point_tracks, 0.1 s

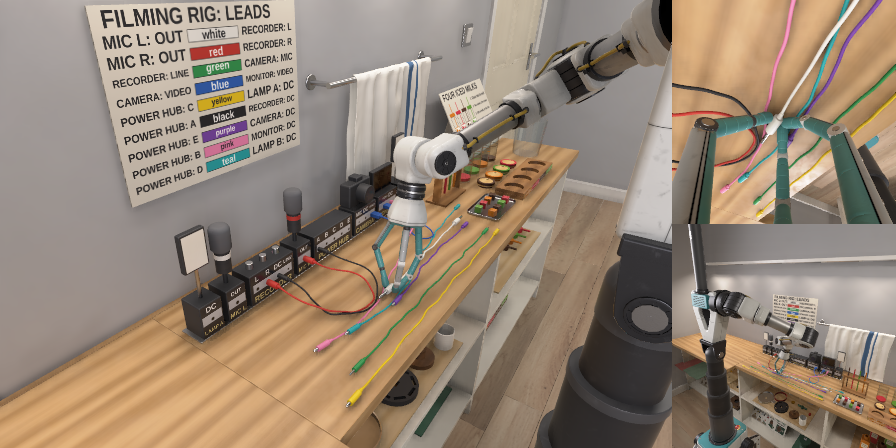R 134 139 1004, -11 96 24, 81 23 -54, 9, tips 0 -24 200, 4 0 200, -5 0 201. Base. Camera 600, 0 -89 -46
0: (403.3, 233.7, 0.976)
1: (389.5, 283.4, 1.012)
2: (401.0, 287.4, 0.996)
3: (0.000, -0.024, 0.200)
4: (0.004, 0.000, 0.200)
5: (-0.005, 0.000, 0.201)
base: (0.000, 0.000, 0.000)

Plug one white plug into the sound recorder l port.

0: (403.8, 228.4, 0.969)
1: (388.9, 278.4, 1.006)
2: (403.2, 283.1, 0.987)
3: (0.000, -0.011, 0.196)
4: (-0.015, -0.009, 0.191)
5: (0.017, -0.010, 0.191)
